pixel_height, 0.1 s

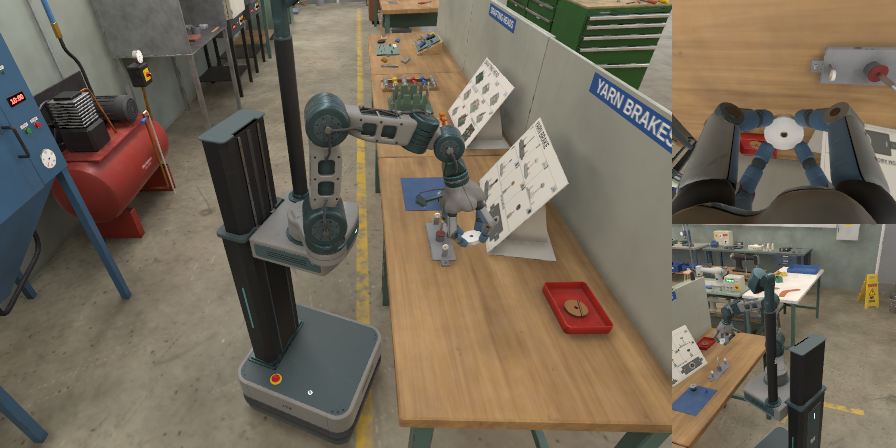R 321 674 818, 31 94 -13, 71 -14 69, 47, tips 0 -32 157, 32 0 157, 0 34 157, -34 0 157. Base. Camera 827, -3 61 79, 100 4 0

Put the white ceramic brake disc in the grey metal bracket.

R461218163505499501485t500510496i486500494m500484494r514500495 B500500500
